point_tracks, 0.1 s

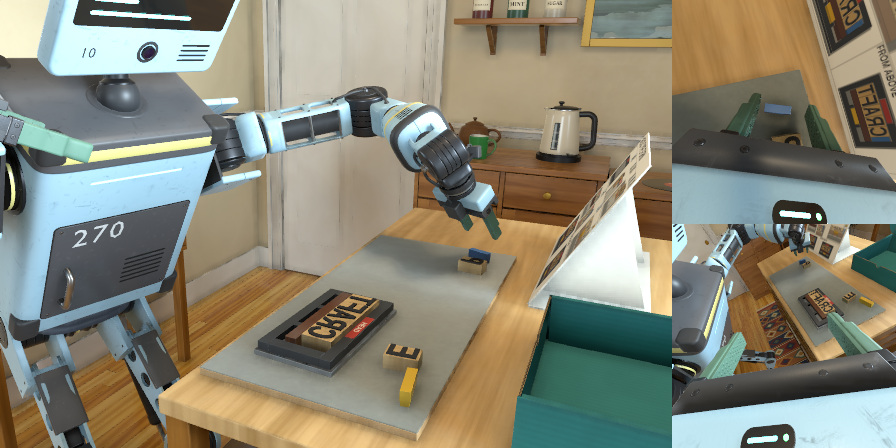R -307 -93 623, 59 20 78, 73 29 -62, 110. L 292 8 1155, 48 63 61, 62 24 -75, 60. Base. Camera 426, 1 -96 -29
0: (-74.7, 97.2, 0.529)
1: (28.3, 126.8, 0.664)
2: (79.5, 150.3, 0.583)
10: (459.2, 186.9, 1.082)
11: (496.6, 232.0, 1.125)
12: (464.6, 222.1, 1.185)
base: (0.000, 0.000, 0.000)

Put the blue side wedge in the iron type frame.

0: (-74.8, 97.1, 0.529)
1: (28.2, 126.6, 0.664)
2: (79.4, 150.1, 0.583)
10: (463.6, 189.6, 1.088)
11: (499.4, 233.7, 1.136)
12: (466.2, 224.1, 1.192)
